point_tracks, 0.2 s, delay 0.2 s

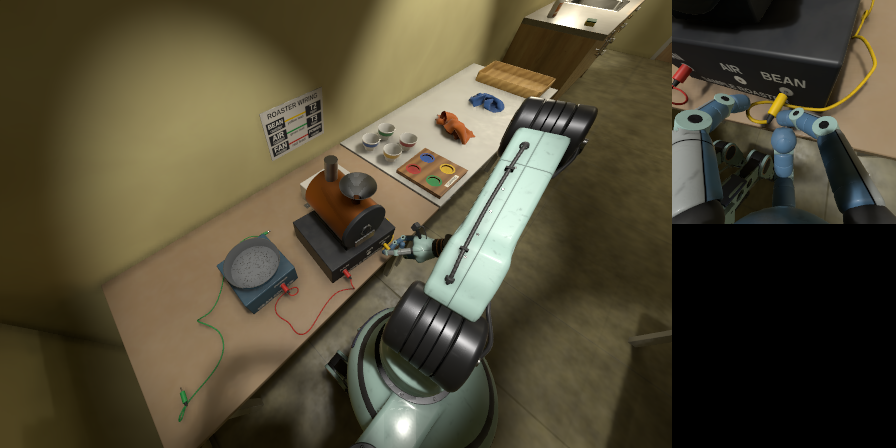R 205 91 832, -73 9 68, 67 -10 73, 36, tips 0 -50 145, 6 -4 143, 18 -10 95. Base. Camera 772, 0 -58 -82
0: (425.3, 247.5, 0.750)
1: (388.2, 249.7, 0.812)
2: (395.9, 246.9, 0.853)
3: (0.000, -0.050, 0.145)
4: (0.006, -0.004, 0.143)
5: (0.018, -0.010, 0.095)
base: (0.000, 0.000, 0.000)

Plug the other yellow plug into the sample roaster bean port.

0: (425.8, 247.9, 0.755)
1: (389.2, 249.8, 0.818)
2: (396.2, 247.1, 0.856)
3: (0.000, -0.047, 0.144)
4: (0.002, 0.000, 0.142)
5: (0.018, -0.011, 0.095)
